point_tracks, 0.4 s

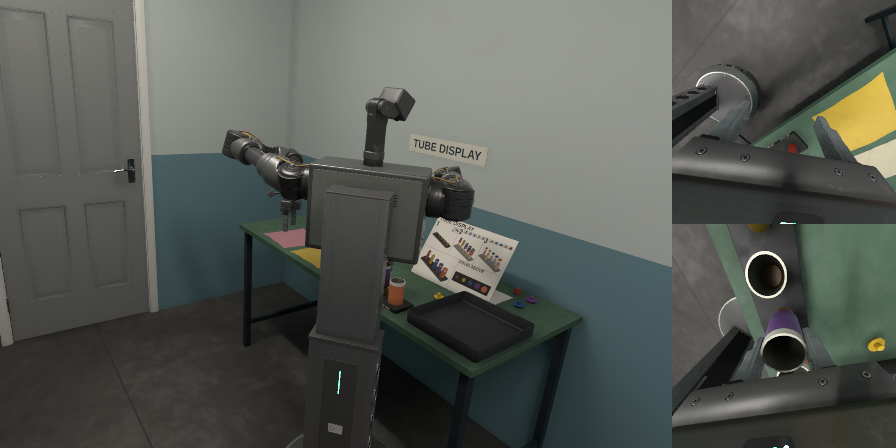R 194 183 1857, -7 95 29, 80 -12 59, 50. L -199 7 1974, -7 95 30, 25 -27 93, 88. Base. Camera 1636, 7 -95 -30
0: (386.3, 240.3, 1.822)
1: (376.7, 270.0, 1.837)
2: (389.6, 266.9, 1.878)
10: (289.5, 197.3, 1.938)
11: (292.6, 221.2, 2.024)
12: (283.8, 228.1, 1.923)
base: (0.000, 0.000, 0.000)

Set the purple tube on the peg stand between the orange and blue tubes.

0: (385.9, 242.9, 1.823)
1: (376.8, 272.4, 1.839)
2: (388.9, 269.4, 1.878)
10: (289.5, 197.3, 1.938)
11: (292.7, 221.2, 2.024)
12: (283.8, 228.1, 1.923)
